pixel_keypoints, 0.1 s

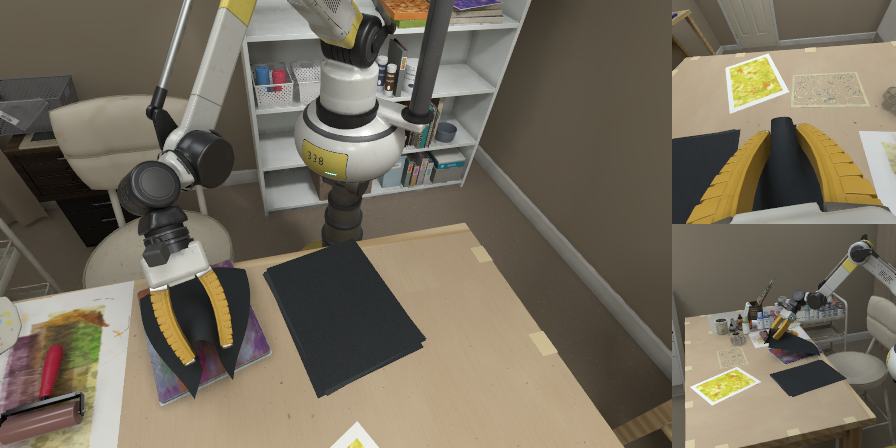R -196 195 567, 31 95 7, -88 32 -36, 37. Camera 685, 4 -70 -71

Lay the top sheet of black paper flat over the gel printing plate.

R352601496395699496362722499
